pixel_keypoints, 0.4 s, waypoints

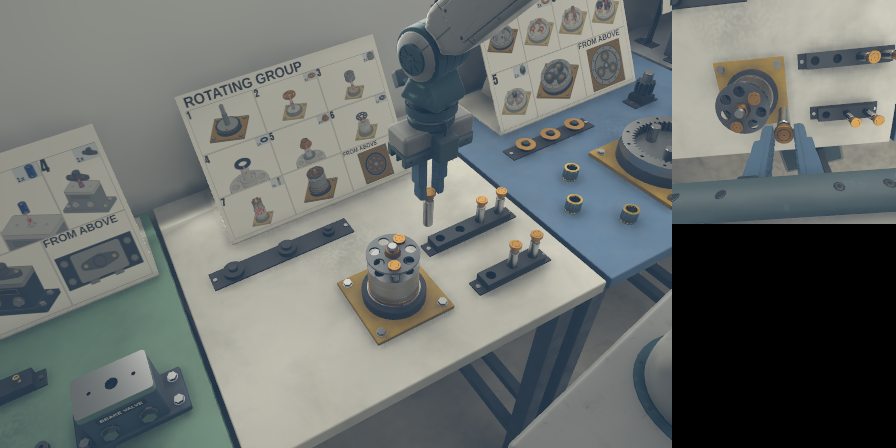R 141 -55 801, 10 72 69, 89 -37 26, 20. Camera 746, -10 -72 -69

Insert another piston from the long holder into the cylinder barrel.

R571389466565491472577484466
